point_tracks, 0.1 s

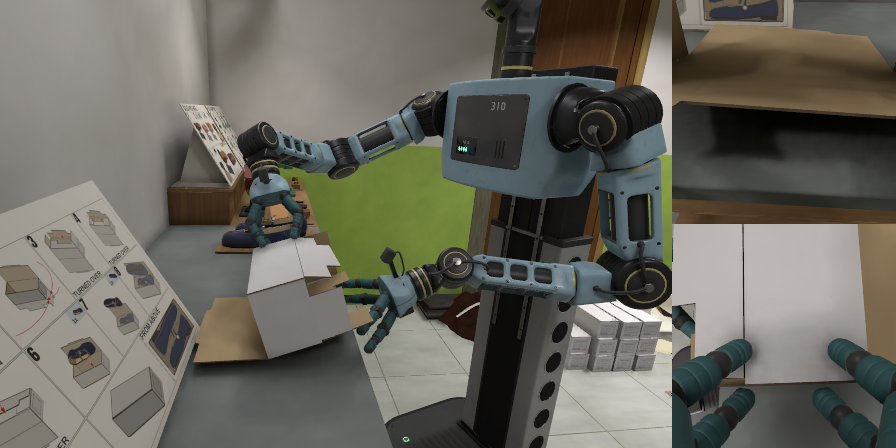R -113 29 822, 25 94 -23, -97 24 -9, 47, tips 19 -28 131, 19 36 132, -19 28 131, -19 -28 131. L 18 169 747, -92 39 -8, -19 -26 95, 112, tips 17 94 113, 19 -94 113, -19 -94 113, -19 95 113. Base. Camera 381, 4 -96 -26
0: (267.1, 183.2, 0.850)
1: (295.6, 233.2, 0.825)
2: (263.4, 241.1, 0.819)
3: (0.019, -0.028, 0.131)
4: (0.019, 0.036, 0.132)
5: (-0.019, 0.028, 0.131)
6: (-0.019, -0.028, 0.131)
10: (403.7, 288.7, 0.756)
11: (338.1, 299.0, 0.809)
12: (353.0, 332.9, 0.684)
13: (0.017, 0.094, 0.113)
14: (0.019, -0.094, 0.113)
15: (-0.019, -0.094, 0.113)
16: (-0.019, 0.095, 0.113)
base: (0.000, 0.000, 0.000)

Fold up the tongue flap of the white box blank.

0: (285.2, 188.3, 0.857)
1: (303.4, 242.6, 0.833)
2: (274.4, 244.5, 0.824)
3: (0.018, -0.024, 0.131)
4: (0.019, 0.031, 0.131)
5: (-0.019, 0.022, 0.130)
6: (-0.019, -0.022, 0.130)
10: (400.1, 289.2, 0.762)
11: (332.5, 298.0, 0.804)
12: (352.4, 332.0, 0.682)
13: (0.018, 0.096, 0.112)
14: (0.019, -0.095, 0.113)
15: (-0.019, -0.095, 0.112)
16: (-0.019, 0.095, 0.112)
